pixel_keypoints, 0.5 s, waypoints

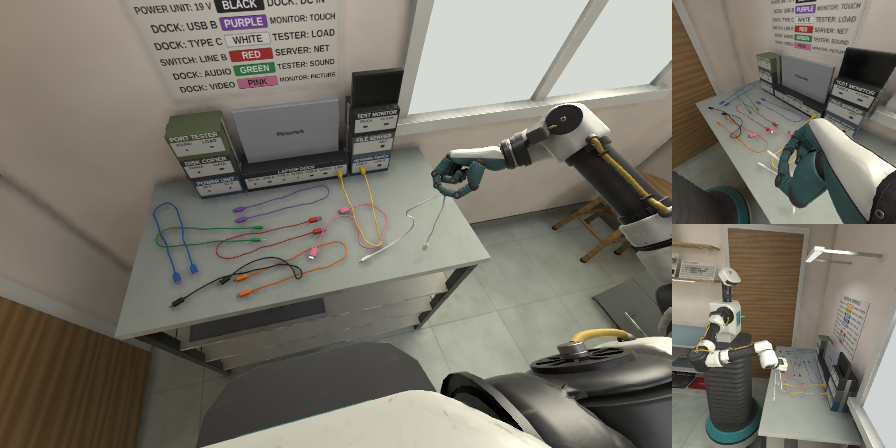R 231 -64 581, -45 79 41, -66 -60 45, 0, tips 17 39 107, 20 48 107, 7 44 63, -10 43 56, -22 42 51. Base. Head -13 52. Camera 1490, 0 -60 -80

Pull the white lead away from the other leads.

R648416598620485601610475604t504522484i505481483m500500500r500500500l500500500 E500500
